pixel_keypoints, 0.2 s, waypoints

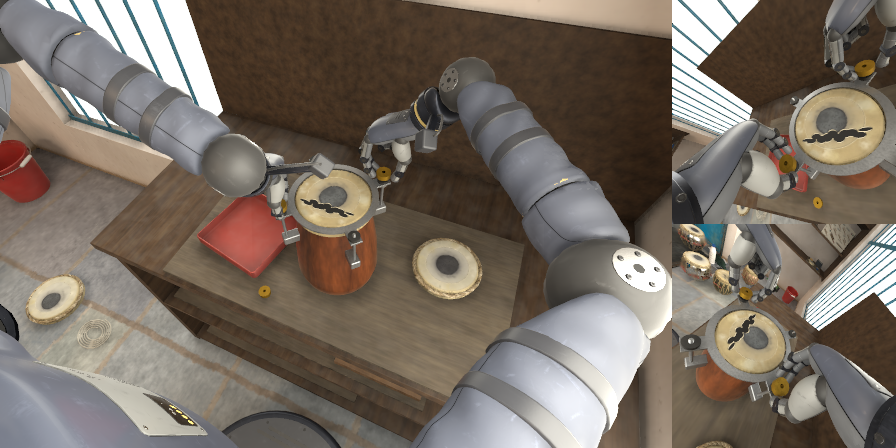R 90 -98 684, 5 60 80, -88 -35 32, 27, tips 16 25 125, 25 67 126, 6 68 125, -10 43 56, -22 41 51. L -101 -35 646, 4 60 80, 4 80 -60, 26, tips 16 -26 125, 24 -67 126, 5 -66 125, -10 -42 56, -22 -42 51. Base. Camera 789, -4 -60 -80

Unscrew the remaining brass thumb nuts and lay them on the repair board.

R551341498555429495539411503t499501500i499501500m500500500r500498506l500499504 L429392500437482504447456496t499500499i500500500m500501501r500501502l500501501 B500500500
